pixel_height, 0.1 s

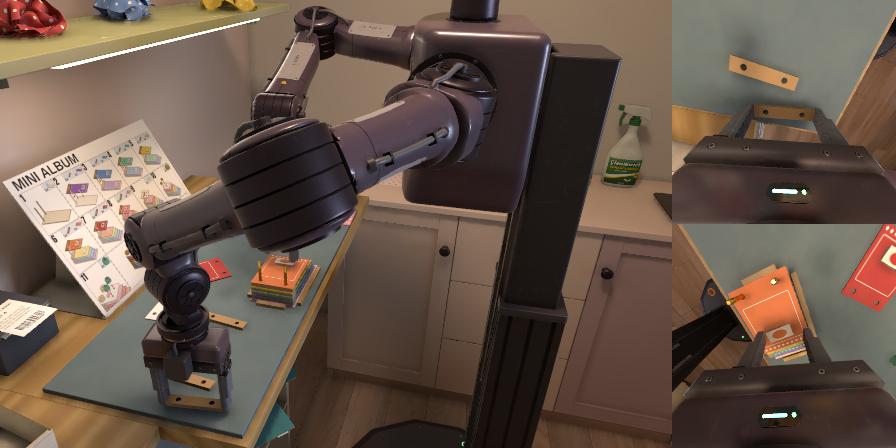R -102 529 907, 0 100 0, -85 0 53, 54. L -201 586 566, 0 100 1, 99 0 -12, 85. Base. Camera 615, 1 46 89, 100 -2 0

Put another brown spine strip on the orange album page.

R273249086500549500500 L194379058500500500488 B500500500
